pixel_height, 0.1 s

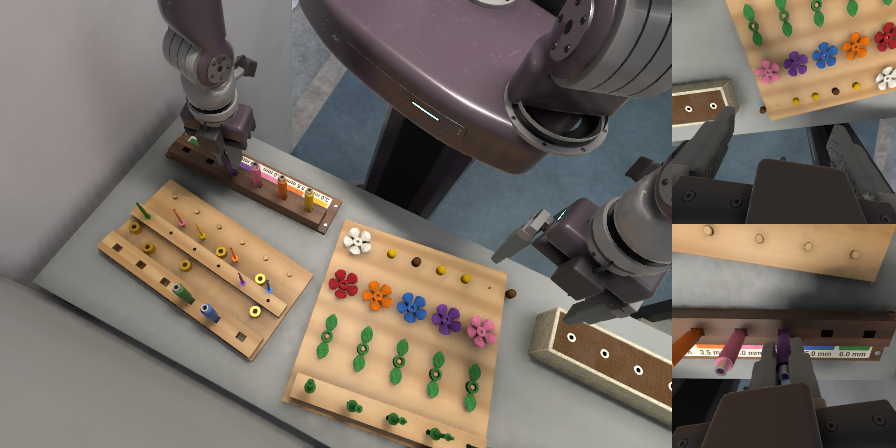R -128 574 382, 1 100 1, -97 1 25, 14. L 285 417 127, 1 100 0, -71 1 70, 94. Base. Camera 663, 9 91 41, 99 -10 0

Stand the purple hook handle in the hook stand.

R229157084500500500486 B500500500
